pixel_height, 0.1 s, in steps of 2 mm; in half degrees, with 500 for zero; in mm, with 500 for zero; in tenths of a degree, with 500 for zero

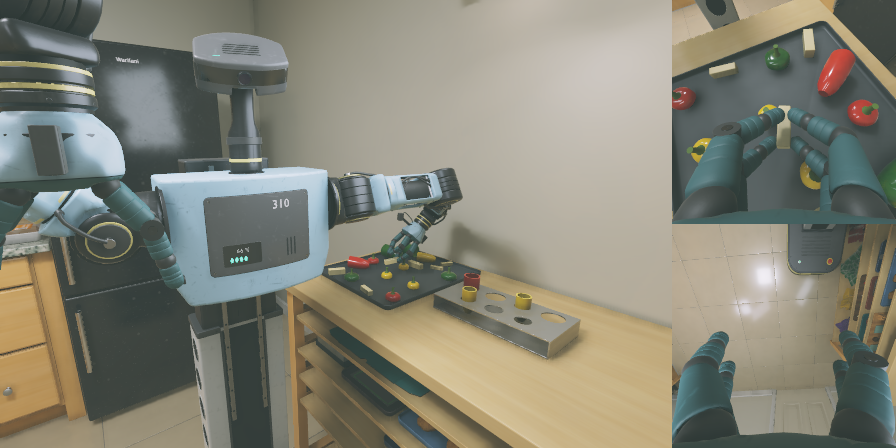R -208 111 266, 0 100 0, 84 0 54, 112, tips 19 -66 131, 19 66 131, -19 66 131, -19 -66 131. L 202 392 1164, -66 73 -16, -17 6 98, 2, tips 19 11 129, 19 -7 129, -19 -14 131, -19 14 131. Base. Camera 1330, 0 23 97, 100 1 0

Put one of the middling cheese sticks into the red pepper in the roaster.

R082283610500500500500 L407252479493508468499t500500500i500500500m500507498r500493498
